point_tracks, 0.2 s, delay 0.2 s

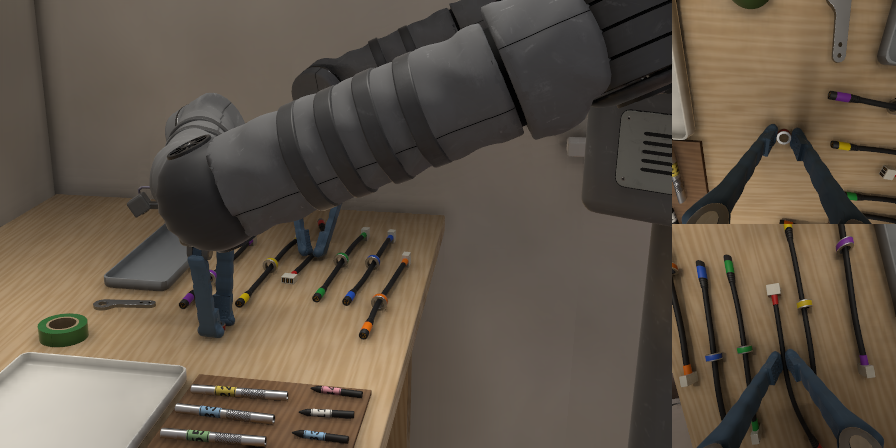R -36 38 1454, -7 100 7, -96 -8 27, 6. L -156 126 1199, 1 95 32, 28 -31 91, 21. Camera 1295, -1 -95 -32
0: (317.0, 171.4, 1.445)
1: (319.8, 248.0, 1.450)
2: (304.3, 246.5, 1.457)
10: (210.8, 232.6, 1.161)
11: (221.4, 313.4, 1.217)
12: (209.0, 326.1, 1.180)

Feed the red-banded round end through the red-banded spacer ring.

0: (317.0, 165.2, 1.442)
1: (318.1, 241.9, 1.448)
2: (305.8, 240.7, 1.454)
10: (209.2, 225.8, 1.155)
11: (217.9, 309.5, 1.205)
12: (211.8, 315.9, 1.187)
